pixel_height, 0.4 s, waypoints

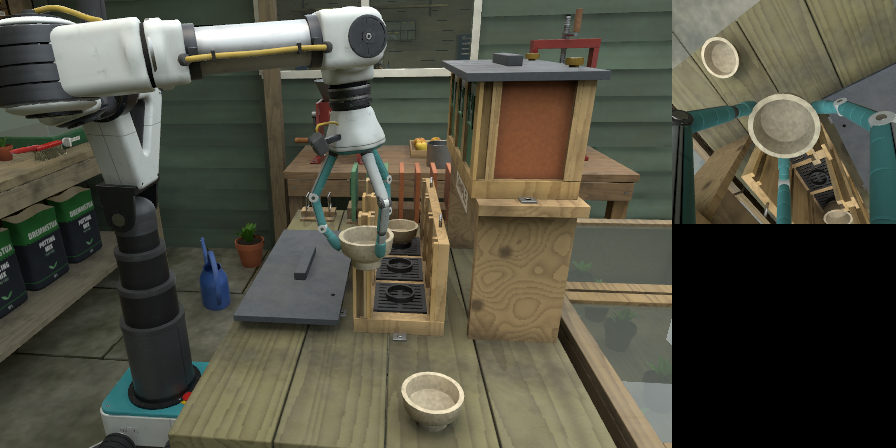R 40 289 678, 10 99 -1, -39 5 92, 73, tips 0 -43 199, 37 22 199, -37 21 199. Base. Camera 500, -1 36 93, 100 2 0

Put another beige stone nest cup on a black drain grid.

R387168288500500500485t500520497i474485494m525486494
